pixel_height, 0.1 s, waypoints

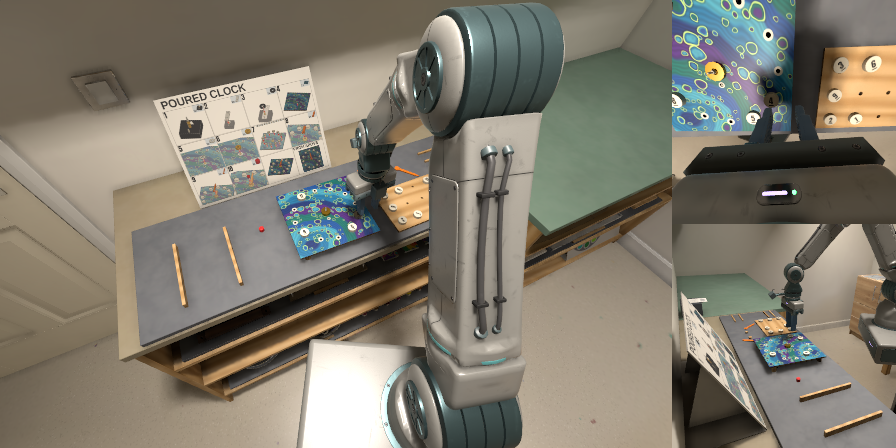R 83 611 508, 0 100 1, 88 -1 47, 32. Base. Camera 696, 0 80 60, 100 0 0

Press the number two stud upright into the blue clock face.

R397207080500501501504 B500500500
